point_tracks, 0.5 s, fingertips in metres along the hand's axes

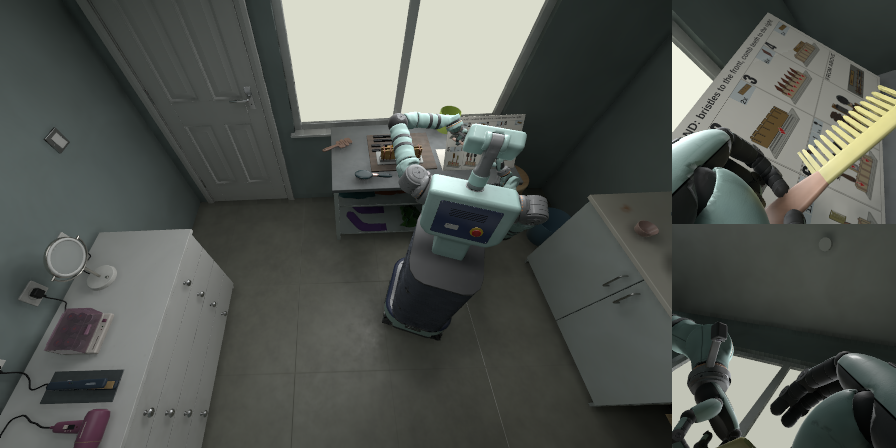R 780 -364 1465, -72 -57 40, -6 -52 -85, 30, tips 13 18 104, 18 61 105, 4 61 106. L 677 -439 1525, 17 61 78, -71 62 -33, 6, tips 15 -25 91, 15 -51 91, 5 -37 53. Base. Camera 1996, -4 -57 -82
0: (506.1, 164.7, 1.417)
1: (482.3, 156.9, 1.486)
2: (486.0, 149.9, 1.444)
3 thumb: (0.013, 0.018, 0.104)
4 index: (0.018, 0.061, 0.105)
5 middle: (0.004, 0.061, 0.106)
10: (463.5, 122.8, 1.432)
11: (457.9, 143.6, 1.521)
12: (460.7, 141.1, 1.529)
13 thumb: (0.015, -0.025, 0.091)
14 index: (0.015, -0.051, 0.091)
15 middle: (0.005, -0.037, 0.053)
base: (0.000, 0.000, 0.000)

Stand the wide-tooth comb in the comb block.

0: (499.1, 161.4, 1.436)
1: (475.8, 153.8, 1.503)
2: (479.4, 146.9, 1.461)
3 thumb: (0.013, 0.018, 0.105)
4 index: (0.018, 0.061, 0.106)
5 middle: (0.004, 0.060, 0.106)
10: (463.4, 122.8, 1.432)
11: (458.2, 143.3, 1.522)
12: (460.3, 141.4, 1.528)
13 thumb: (0.015, -0.031, 0.088)
14 index: (0.016, -0.046, 0.089)
